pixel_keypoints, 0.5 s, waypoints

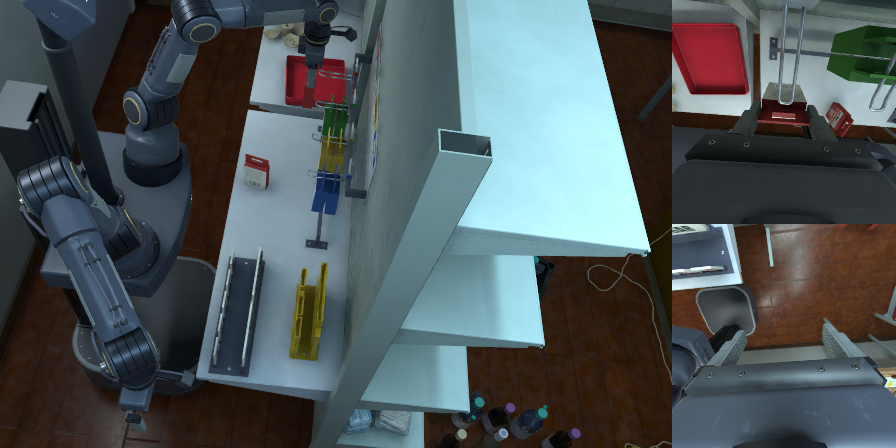R -367 332 1184, -13 54 83, -7 83 -55, 110. L -65 -410 1662, -13 54 83, -6 84 -55, 65. Base. Camera 1436, 13 -54 -83

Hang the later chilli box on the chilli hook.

R303722500319705500304803500 L493227501487293502490264499 B500500500
